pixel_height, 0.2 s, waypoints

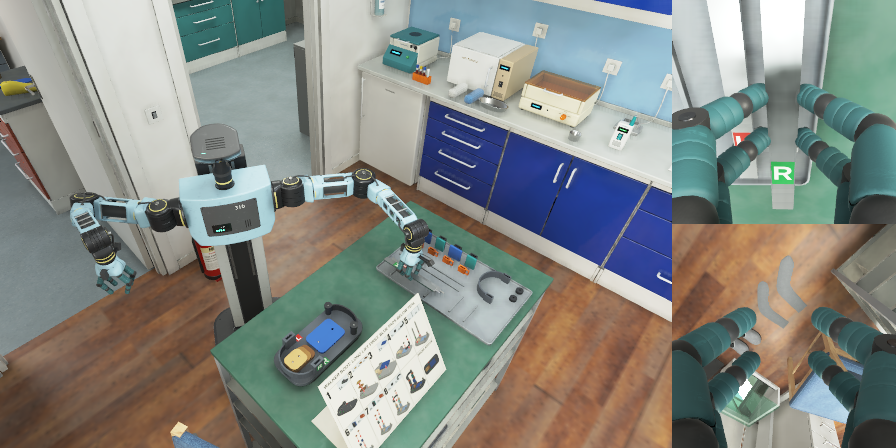R -731 1142 955, 0 100 0, 100 0 2, 37, tips 19 -27 132, 19 27 131, -19 27 131, -19 -27 131. L 270 1255 1110, 0 100 0, -70 0 -72, 15, tips 19 15 130, 19 -17 131, -19 -16 131, -19 15 131. Base. Camera 1314, 0 67 74, 100 1 0

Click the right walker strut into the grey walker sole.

R120285172500500500501i500500500m500500500r500500500 L409271065500500500485t500478488i500535478m500535478r500465479 B500500500
